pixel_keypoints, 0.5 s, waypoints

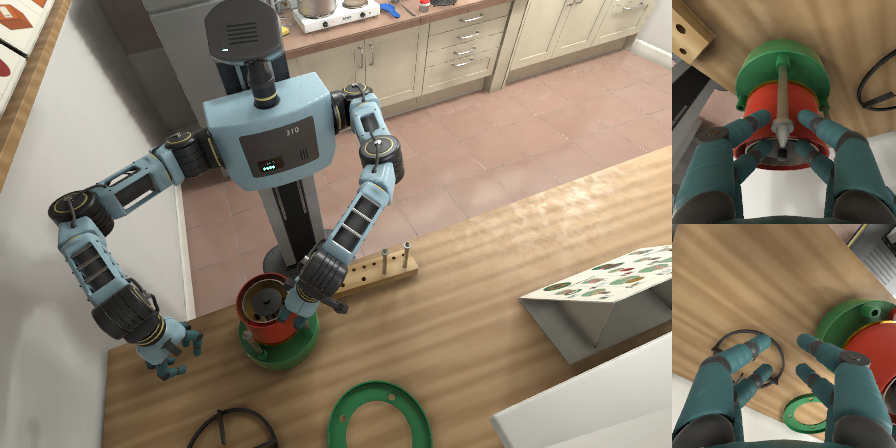R -327 281 742, 10 62 77, 53 -69 49, 26, tips 18 -21 131, 19 21 131, -19 21 131, -19 -21 131. L -97 192 798, -34 48 81, -31 76 -58, 27, tips 19 22 131, 19 -21 131, -19 -21 131, -19 21 131. Base. Camera 1650, -9 -62 -78

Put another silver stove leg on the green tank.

R319663500338711498356679502t500498500i500502500m500502500r500498500 L468585461450625468458601464t500501500i500500500m500500500r500500500 B500500500
